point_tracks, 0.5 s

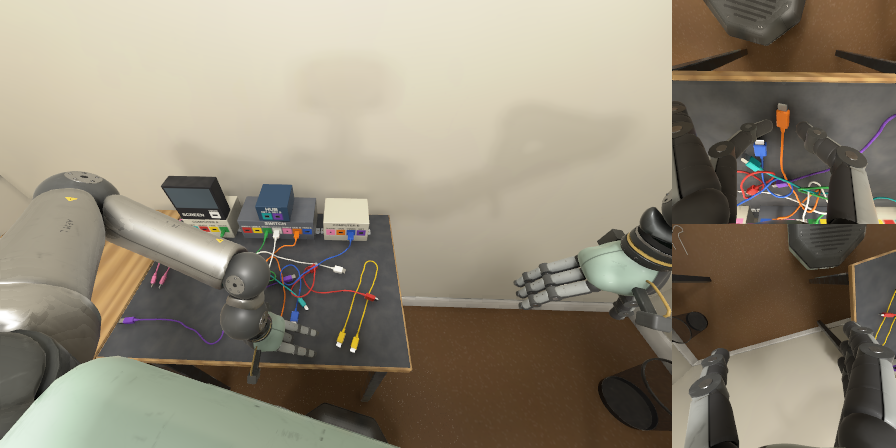R 414 137 447, 0 67 74, -97 -19 17, 126, tips 0 -75 145, 23 74 147, 0 74 147, -23 74 147. L -156 288 630, 1 56 83, -100 -8 6, 26, tips 0 23 144, 23 -102 129, 0 -21 146, -23 -101 131. Base. Camera 700, 0 -67 -75
0: (628.4, 263.4, 0.357)
1: (617.7, 311.1, 0.434)
2: (524.4, 291.0, 0.459)
3: (0.000, -0.075, 0.145)
4: (0.023, 0.074, 0.147)
5: (0.000, 0.074, 0.147)
6: (-0.023, 0.074, 0.147)
10: (260.2, 328.5, 0.531)
11: (263.3, 337.8, 0.632)
12: (281.6, 339.7, 0.629)
13: (0.000, 0.023, 0.144)
14: (0.023, -0.102, 0.129)
15: (0.000, -0.021, 0.146)
16: (-0.023, -0.101, 0.131)
base: (0.000, 0.000, 0.000)

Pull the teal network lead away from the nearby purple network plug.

0: (628.3, 263.4, 0.357)
1: (617.8, 311.1, 0.434)
2: (524.3, 291.1, 0.459)
10: (259.8, 323.6, 0.529)
11: (264.2, 333.5, 0.631)
12: (280.5, 335.8, 0.627)
13: (0.000, 0.020, 0.145)
15: (0.000, -0.017, 0.146)
16: (-0.023, -0.103, 0.129)
